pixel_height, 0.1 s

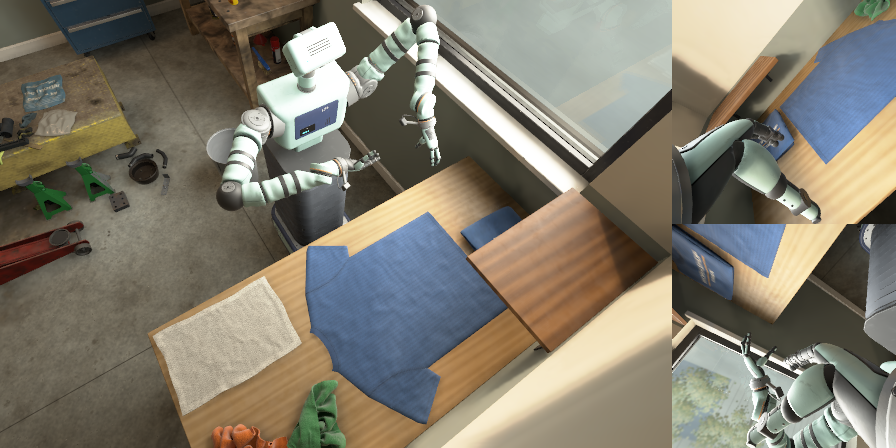R 156 939 783, 85 -43 30, 26 84 48, 81, tips 13 -10 103, 18 89 104, 3 90 105. L 368 1055 884, 0 100 0, -53 0 85, 81, tips 13 10 103, 18 -89 104, 3 -90 105. Base. Camera 1342, 2 88 48, 100 -3 0

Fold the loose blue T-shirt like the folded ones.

R377174396591537511500t500500500i500500500m500500500 L424154286 B500500500
